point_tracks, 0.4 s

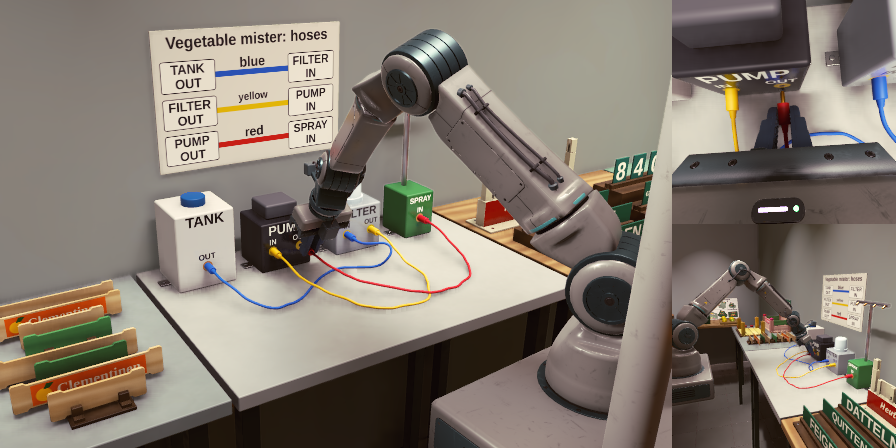R -54 48 1458, -27 65 71, 85 -20 49, 14. Camera 1490, 1 -93 -37
0: (323.3, 207.7, 1.372)
1: (301.3, 248.4, 1.450)
2: (315.5, 244.9, 1.466)

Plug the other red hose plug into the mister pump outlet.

0: (319.6, 205.6, 1.384)
1: (300.7, 245.3, 1.464)
2: (309.3, 243.2, 1.474)
